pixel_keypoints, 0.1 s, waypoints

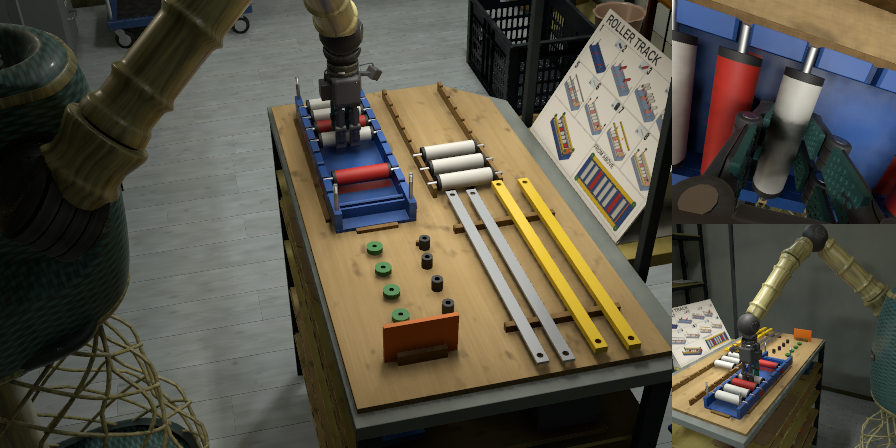R 21 -189 1818, 4 80 59, 19 57 -80, 30. Base. Camera 989, -5 -80 -60

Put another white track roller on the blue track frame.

R506289500506356501511375498 B500500500
